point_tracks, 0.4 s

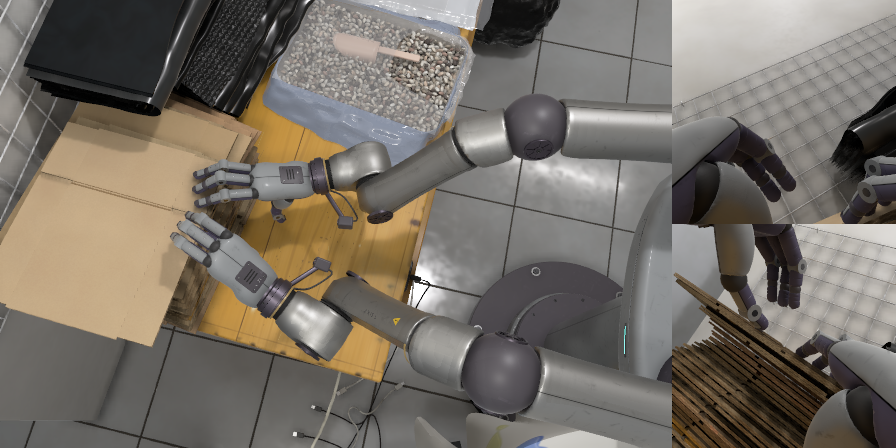R -177 -23 1126, -72 39 57, -67 -19 -71, 106, tips 17 -41 115, 32 146 113, 6 147 114, -21 146 111. L -215 11 995, -72 -38 58, 38 48 79, 39, tips 17 -24 137, 25 -79 138, 5 -80 138, -14 -80 134. Camera 1830, 0 -30 -96
0: (281.1, 181.8, 1.057)
1: (262.4, 217.4, 1.171)
2: (207.1, 202.7, 1.081)
3: (0.017, -0.041, 0.115)
4: (0.032, 0.146, 0.113)
5: (0.006, 0.147, 0.114)
6: (-0.021, 0.146, 0.111)
10: (247.1, 261.3, 0.925)
11: (208.6, 238.5, 1.018)
12: (187.9, 220.6, 0.971)
13: (0.017, -0.024, 0.137)
14: (0.025, -0.079, 0.138)
15: (0.005, -0.080, 0.138)
16: (-0.014, -0.080, 0.134)

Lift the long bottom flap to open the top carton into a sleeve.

0: (281.2, 182.1, 1.059)
1: (262.7, 217.7, 1.173)
2: (207.4, 203.2, 1.083)
3: (0.016, -0.041, 0.116)
4: (0.032, 0.143, 0.114)
5: (0.005, 0.146, 0.115)
10: (242.3, 260.0, 0.928)
11: (203.0, 236.8, 1.019)
12: (182.8, 218.9, 0.972)
14: (0.025, -0.080, 0.138)
16: (-0.015, -0.080, 0.134)
